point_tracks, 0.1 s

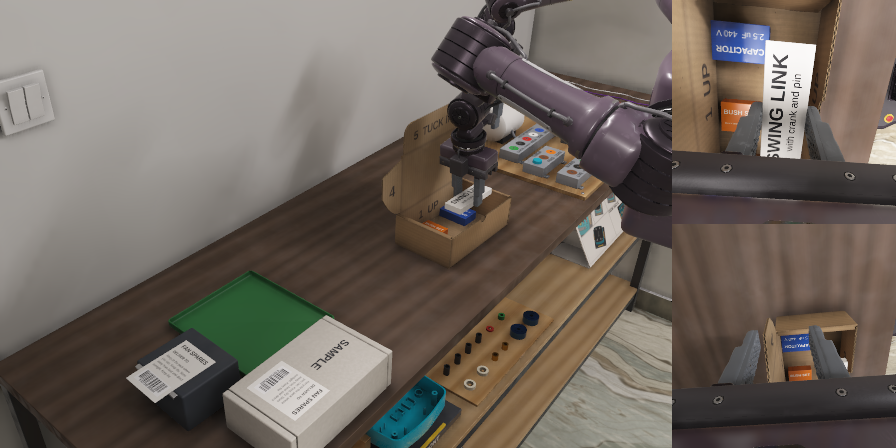R 335 -236 1538, 1 85 53, 73 36 -58, 46. L 279 -59 1441, 11 79 61, 73 35 -58, 39. Base. Camera 823, -1 -85 -53
0: (489.2, 67.1, 1.475)
1: (470.9, 114.7, 1.557)
2: (496.0, 122.5, 1.519)
10: (467.5, 146.5, 1.368)
11: (478.8, 199.6, 1.423)
12: (455.2, 190.6, 1.458)
base: (0.000, 0.000, 0.000)

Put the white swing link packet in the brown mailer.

0: (489.2, 67.0, 1.475)
1: (470.9, 114.7, 1.557)
2: (496.0, 122.5, 1.519)
10: (467.1, 151.4, 1.372)
11: (477.4, 203.8, 1.429)
12: (454.9, 194.8, 1.461)
